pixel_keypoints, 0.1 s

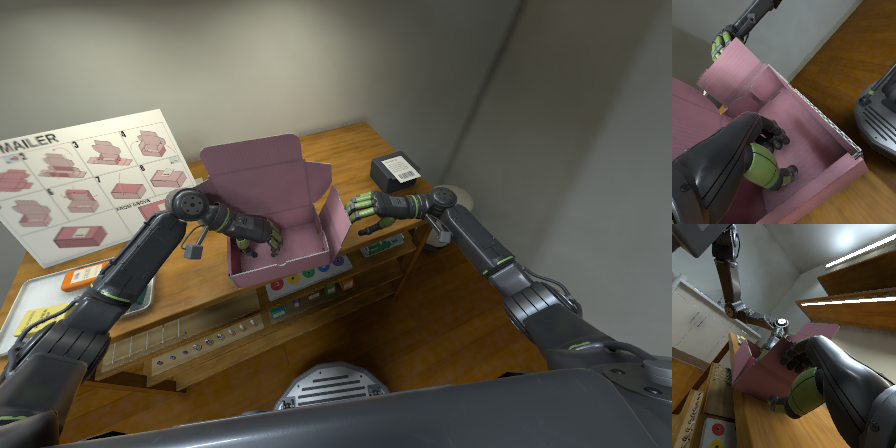R 50 8 601, -78 47 42, -61 -41 -67, 49, tips 15 15 124, 21 79 125, 4 79 125, -12 80 122, -28 82 110. L -194 77 633, 0 61 79, -99 13 -10, 34, tips 15 -23 124, 21 -73 126, 4 -72 125, -12 -72 121, -27 -74 109. Base. Head -7 52. Camera 1361, 0 -62 -78

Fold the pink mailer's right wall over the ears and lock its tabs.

R549458481519506489500490479t500499500i500501500m500500500r500500500l500500500 L415506514420546512434544510t500497500i500503500m500500500r500500500l500500500 B500500500
